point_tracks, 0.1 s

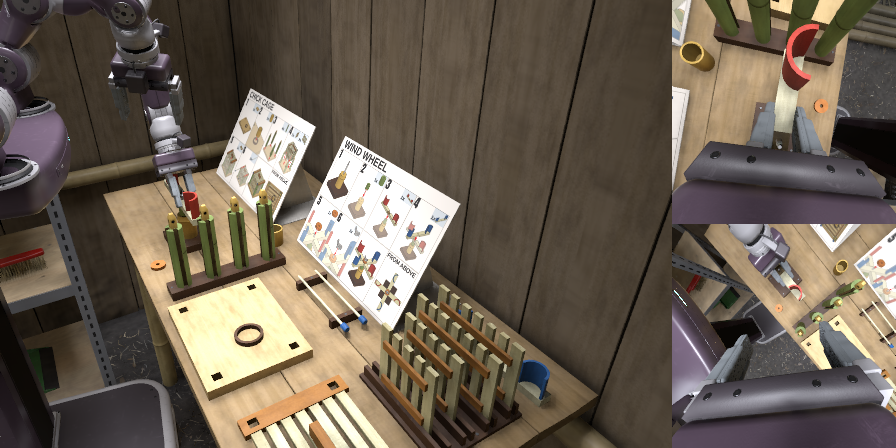R -361 -216 1029, -9 66 75, 100 9 4, 94. L -371 -57 1299, 26 96 6, -86 26 -45, 27. Base. Camera 747, -1 -86 -51
0: (139.3, 58.3, 0.939)
1: (121.5, 110.1, 1.027)
2: (180.2, 115.6, 1.032)
10: (171.3, 152.7, 1.292)
11: (175.6, 202.1, 1.289)
12: (194.4, 197.5, 1.310)
base: (0.000, 0.000, 0.000)

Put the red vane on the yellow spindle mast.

10: (171.3, 152.5, 1.291)
11: (170.9, 203.1, 1.284)
12: (198.7, 196.2, 1.315)
